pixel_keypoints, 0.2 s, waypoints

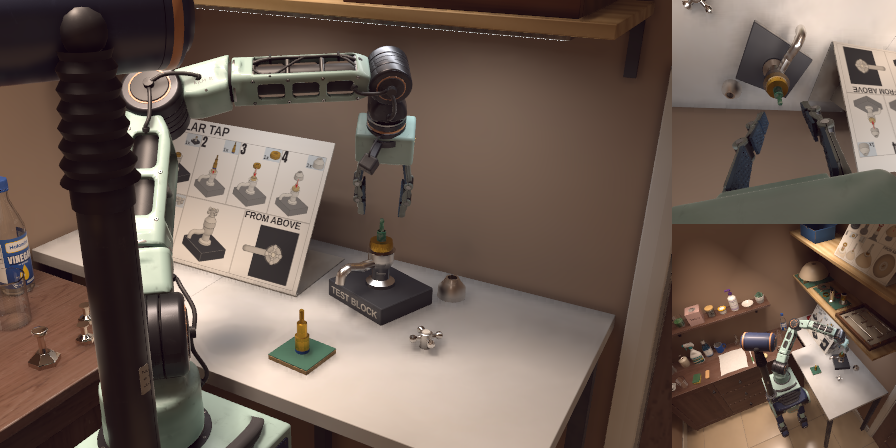R 83 -37 1347, 0 68 74, -99 -8 8, 59. Base. Camera 689, 0 -92 -39

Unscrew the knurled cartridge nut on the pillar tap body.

R548402513566489499524475510 B500500500
